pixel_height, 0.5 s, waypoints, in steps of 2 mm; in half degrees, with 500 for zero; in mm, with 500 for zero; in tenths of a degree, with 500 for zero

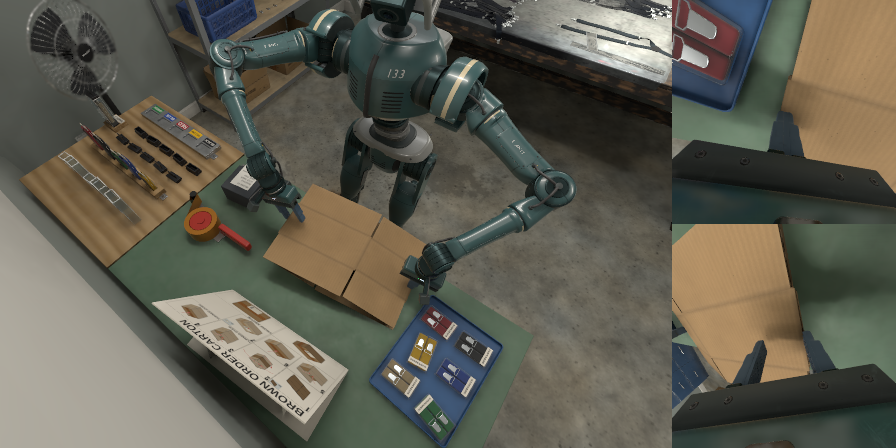R -156 857 559, 30 94 -15, -84 33 44, 51. L 199 949 368, -14 99 6, -88 -16 45, 0. Base. Camera 1830, -3 85 52, 100 3 0

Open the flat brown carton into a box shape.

R292219477499499498499 L407282436502500502500 B500500500
